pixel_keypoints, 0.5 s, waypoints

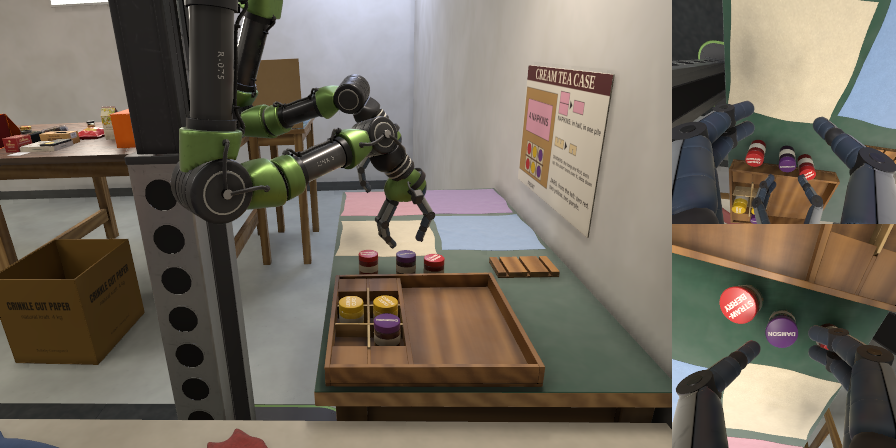R 151 29 1009, 5 94 35, -96 14 -24, 50, tips 0 -34 145, 12 33 146, -12 33 146. L 119 -99 1163, 5 93 35, 100 -5 1, 61, tips 0 40 145, 12 -39 146, -12 -39 146. Base. Camera 487, -5 -93 -35

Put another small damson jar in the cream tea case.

R569468519584541519553549517t500499500i500500500m500501500 L545369501564439501529441500t500500500i500500500m500500500 B500500500
